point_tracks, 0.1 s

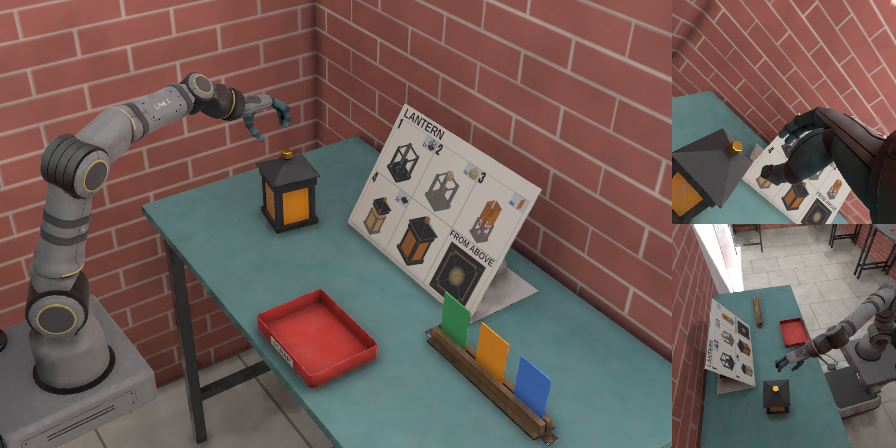R -135 -198 1754, 33 64 70, 77 -61 19, 44, tips 13 11 104, 18 67 105, 3 67 105. Base. Camera 1101, 0 -82 -57
0: (247.7, 85.0, 1.670)
1: (258.6, 137.0, 1.748)
2: (282.5, 119.3, 1.760)
3: (0.013, 0.011, 0.104)
4: (0.018, 0.067, 0.105)
5: (0.003, 0.067, 0.105)
base: (0.000, 0.000, 0.000)

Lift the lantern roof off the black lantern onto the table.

0: (253.4, 89.0, 1.719)
1: (263.5, 139.4, 1.797)
2: (286.1, 121.3, 1.812)
3: (0.013, 0.010, 0.104)
4: (0.018, 0.068, 0.105)
